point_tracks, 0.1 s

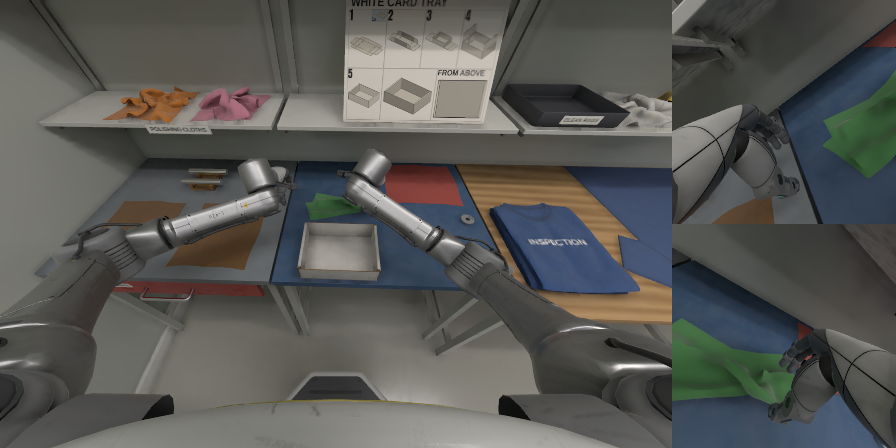R 111 -96 800, 0 64 77, 31 -73 61, 58, tips 12 14 134, 25 88 135, 6 87 136, -11 89 131. L -177 -106 794, 1 53 85, -4 85 -53, 54, tips 13 -16 134, 24 -86 135, 6 -86 135, -12 -86 132. Base. Head 0 50. Camera 630, 0 -64 -77
0: (370.4, 168.3, 0.708)
1: (363.7, 203.5, 0.776)
2: (368.6, 189.2, 0.824)
3: (0.012, 0.014, 0.134)
4: (0.025, 0.088, 0.135)
5: (0.006, 0.087, 0.136)
6: (-0.011, 0.089, 0.131)
10: (277.5, 168.4, 0.692)
11: (283.5, 201.5, 0.775)
12: (286.7, 185.3, 0.814)
13: (0.013, -0.016, 0.134)
14: (0.024, -0.086, 0.135)
15: (0.006, -0.086, 0.135)
16: (-0.012, -0.086, 0.132)
base: (0.000, 0.000, 0.000)
head: (0.001, 0.873)

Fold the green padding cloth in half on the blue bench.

0: (367.6, 166.0, 0.708)
1: (361.3, 200.2, 0.780)
2: (366.7, 188.4, 0.820)
3: (0.012, 0.018, 0.134)
4: (0.025, 0.083, 0.135)
5: (0.006, 0.084, 0.135)
6: (-0.011, 0.087, 0.131)
10: (277.5, 168.4, 0.693)
11: (283.4, 201.6, 0.775)
12: (286.6, 185.3, 0.814)
14: (0.025, -0.087, 0.135)
head: (0.002, 0.873)
